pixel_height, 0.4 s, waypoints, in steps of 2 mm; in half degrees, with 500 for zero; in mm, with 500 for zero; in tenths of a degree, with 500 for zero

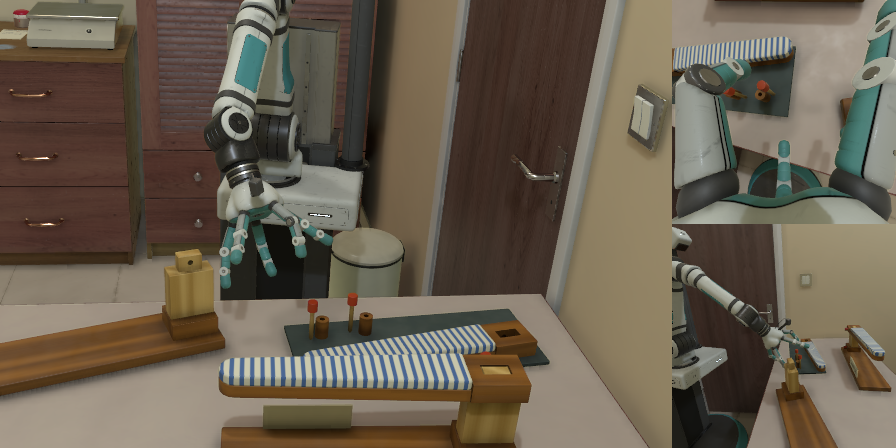R -65 694 1253, 38 75 -54, -64 64 43, 128, tips 0 -69 147, 113 -37 129, 53 74 146, -33 46 147, -113 -37 129. Base. Camera 1629, 3 44 90, 100 -6 0

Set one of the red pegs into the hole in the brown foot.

R302264468528484526482t500507500i500500500m499499501r511485500l501501500 B500500500
